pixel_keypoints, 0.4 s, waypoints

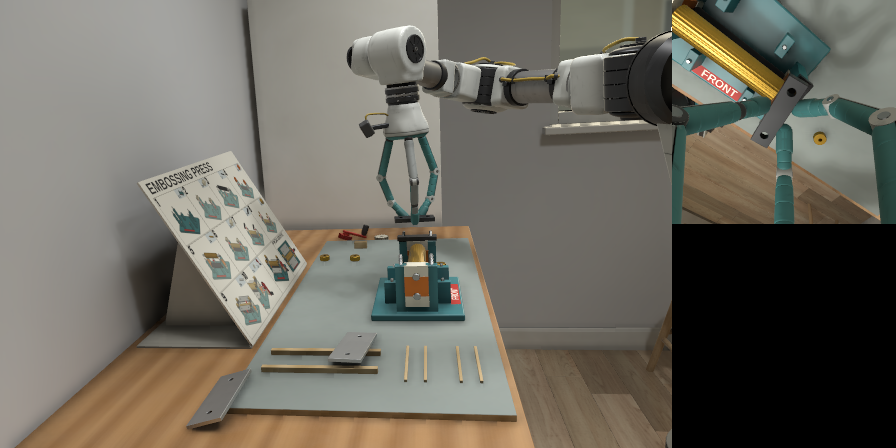R 142 -15 1050, 12 97 23, 1 -23 97, 19, tips 0 -19 200, 12 7 198, -12 7 198. Base. Camera 379, -6 -97 -23

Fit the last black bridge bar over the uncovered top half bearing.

R572399370577512385577505373t500508498i500495500m501495499 B500500500
